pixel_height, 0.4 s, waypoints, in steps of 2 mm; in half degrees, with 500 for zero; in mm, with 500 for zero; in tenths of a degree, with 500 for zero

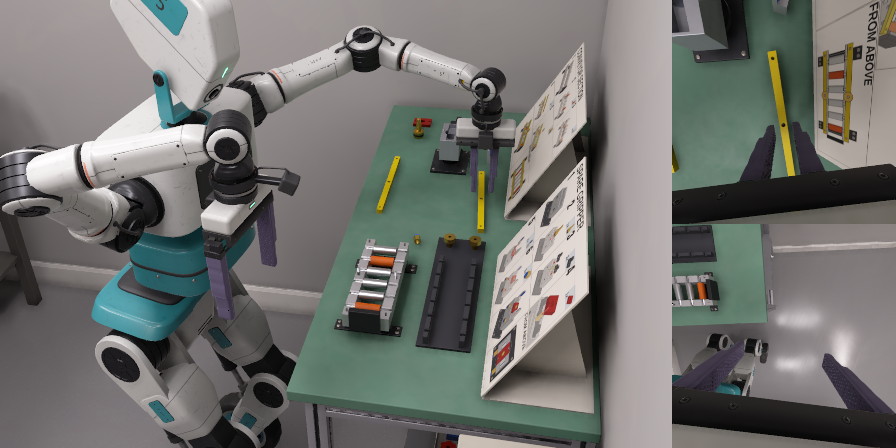R -173 811 1021, 0 100 0, -40 0 -92, 128. L 295 1058 1667, 0 100 0, 99 0 -15, 28. Base. Camera 1956, -3 57 82, 100 5 0

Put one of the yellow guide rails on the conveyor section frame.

R248282573 L480196433500500500500 B500500500
